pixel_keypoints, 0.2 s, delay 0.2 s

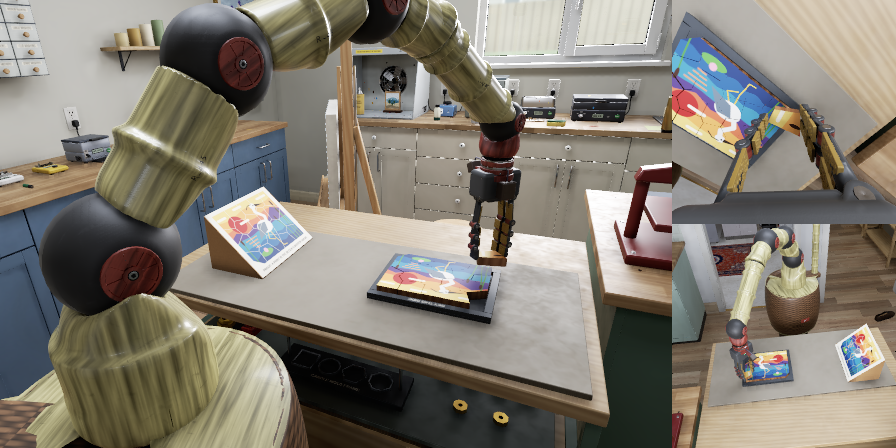R 336 52 941, 4 92 39, 95 -15 27, 51. Base. Camera 1359, -3 -92 -38

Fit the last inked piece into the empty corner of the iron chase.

R651475431642565415649546451 B500500500
